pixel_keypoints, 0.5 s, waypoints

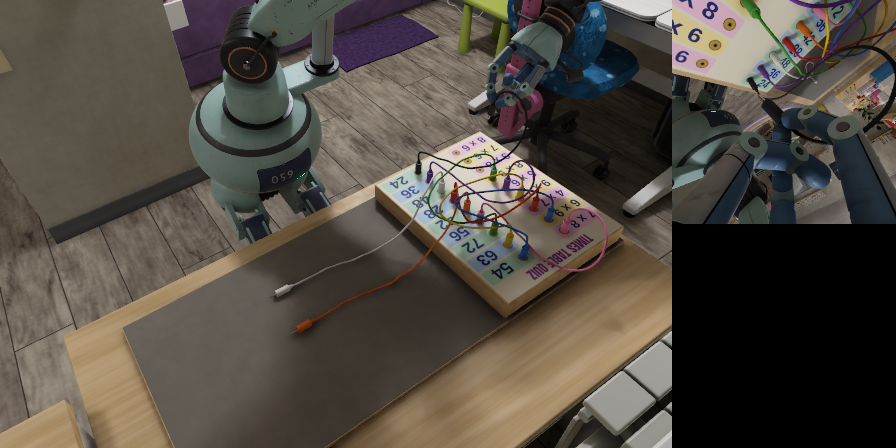R 305 -234 987, -57 79 23, -44 -6 -90, 14, tips 0 29 102, 8 2 144, -8 2 144. Base. Camera 780, -7 -69 -72

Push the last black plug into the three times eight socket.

R703288570666366559663361576t500500499i487499493m513499493 B500500500
